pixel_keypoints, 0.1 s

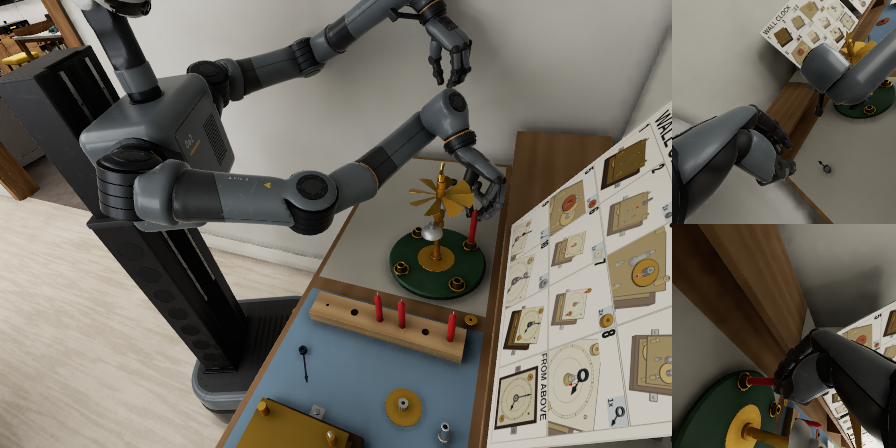R 296 -25 747, -13 95 29, 85 26 -46, 2, tips 17 37 123, 24 52 124, 6 58 125, -14 42 56. L 266 -347 854, 15 75 65, -63 -44 64, 15, tips 17 -31 123, 25 -63 124, 6 -63 124, -13 -41 67. Base. Camera 629, -14 -74 -66

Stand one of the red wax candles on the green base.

R651401507634484505641487509t500512496i500497499m500492496r500500500 L612202500604283497614287503t500500500i499501500m500500500r500500500 B500500500
